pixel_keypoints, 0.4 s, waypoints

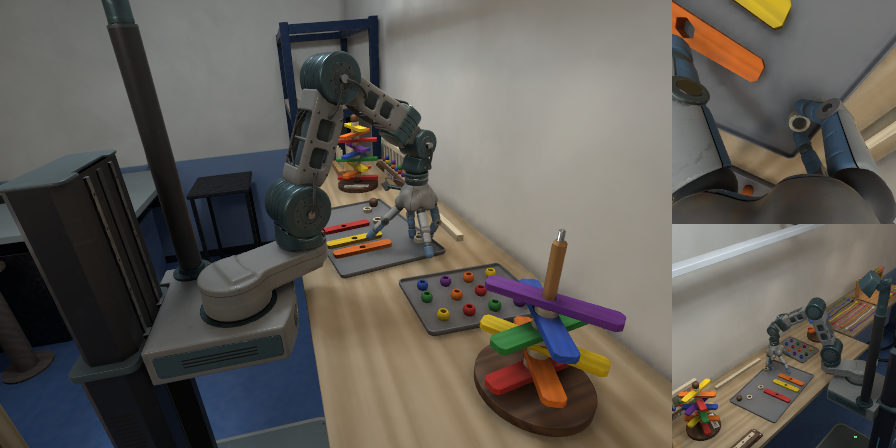R 221 36 994, 8 90 42, 99 -10 2, 139, tips 0 -126 136, 33 0 163, 0 32 162, -126 0 136. Base. Camera 498, -8 -91 -42

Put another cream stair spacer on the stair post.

R600419339567497346629487347t500501500i497500500m500497500r500500500 B500500500
